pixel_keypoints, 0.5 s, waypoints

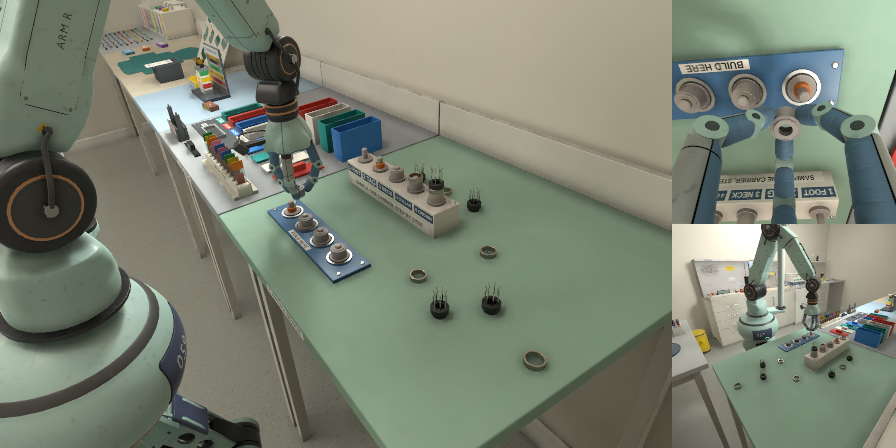R -77 -71 910, 12 83 54, 8 -55 83, 22, tips 0 -17 147, 17 10 146, -17 10 146. Base. Camera 497, -11 -83 -54

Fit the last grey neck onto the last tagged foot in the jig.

R441362515451449521452440508t500509496i489494494m511494494
